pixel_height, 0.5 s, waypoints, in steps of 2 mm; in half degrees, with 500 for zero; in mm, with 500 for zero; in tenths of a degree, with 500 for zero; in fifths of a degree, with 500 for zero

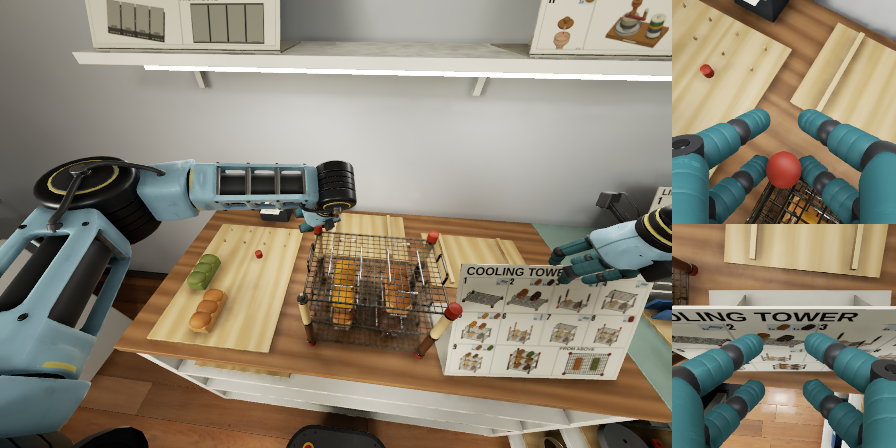R 446 356 243, 1 97 24, 100 0 -1, 26, tips 18 -21 131, 19 21 131, -19 21 131, -19 -22 131. L -53 392 422, -23 82 52, 91 0 40, 17, tips 18 17 131, 19 -17 131, -19 -17 131, -19 17 131. Base. Head 6 44. Camera 1518, 0 70 72, 100 0 0

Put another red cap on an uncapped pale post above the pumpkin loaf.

R572269581501500500500t500500500i500500500m500500500r500500500 L315219563500500501520t500510500i500491500m500492499r500508500 B500500500 E500500
